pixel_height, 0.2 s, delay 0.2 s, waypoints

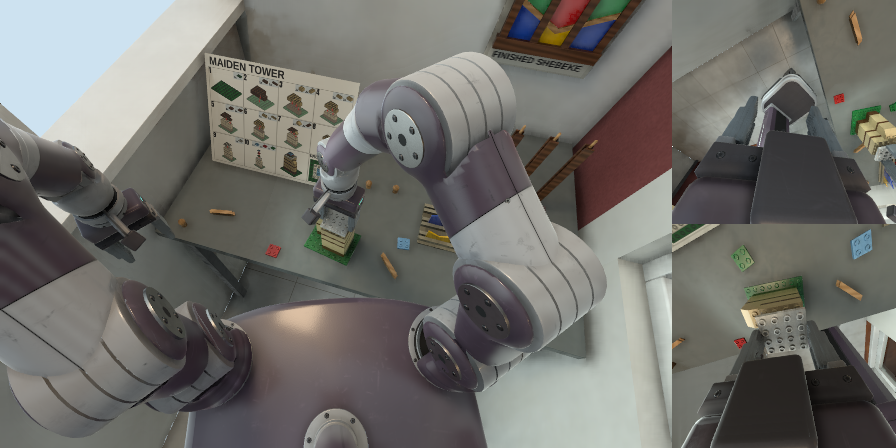R 6 638 355, -1 100 0, 90 1 -44, 63. L -364 556 256, 0 100 0, 79 0 62, 71. Base. Camera 784, 0 88 47, 100 0 0

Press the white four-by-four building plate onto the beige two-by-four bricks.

R337219136500500500490 L147242228501500500500 B500500500
